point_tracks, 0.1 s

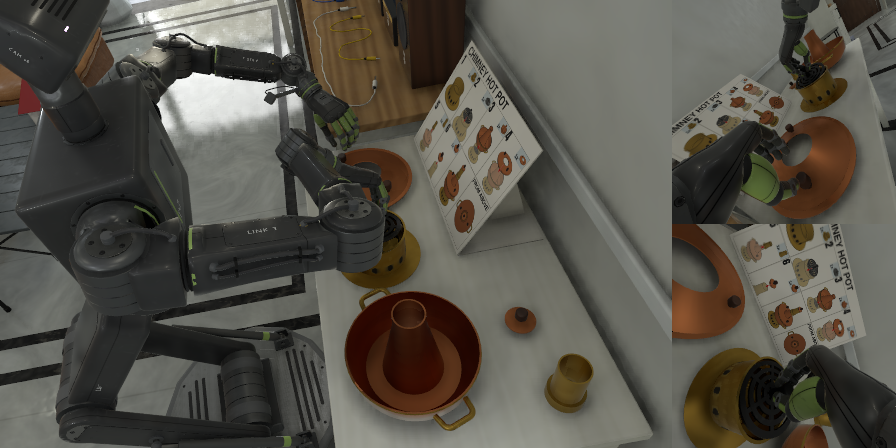R 73 -19 1071, 30 87 39, 90 -40 20, 5, tips 16 36 124, 21 56 125, 4 57 126, -13 51 121, -28 53 109. L 9 -208 1305, 35 78 51, -59 -24 77, 35, tips 15 -22 125, 21 -72 126, 4 -72 125, -12 -73 122, -28 -75 109. Base. Camera 1623, -15 -67 -73
0: (353.1, 162.1, 1.024)
1: (364.1, 216.4, 1.068)
2: (374.7, 211.7, 1.073)
3: (0.016, 0.036, 0.124)
4: (0.021, 0.056, 0.125)
5: (0.004, 0.057, 0.126)
6: (-0.013, 0.051, 0.121)
7: (-0.028, 0.053, 0.109)
10: (321.3, 100.4, 1.244)
11: (332.1, 141.3, 1.327)
12: (344.8, 143.9, 1.284)
13: (0.015, -0.022, 0.125)
14: (0.021, -0.072, 0.126)
15: (0.004, -0.072, 0.125)
16: (-0.012, -0.073, 0.122)
17: (-0.028, -0.075, 0.109)
base: (0.000, 0.000, 0.000)

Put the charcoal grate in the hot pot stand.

0: (354.9, 161.2, 1.001)
1: (365.1, 213.5, 1.059)
2: (373.2, 209.4, 1.064)
3: (0.017, 0.053, 0.117)
4: (0.020, 0.044, 0.120)
5: (0.004, 0.050, 0.122)
7: (-0.027, 0.053, 0.109)
10: (321.3, 100.5, 1.244)
11: (332.1, 141.5, 1.327)
12: (344.8, 144.0, 1.284)
13: (0.015, -0.021, 0.125)
17: (-0.028, -0.074, 0.109)
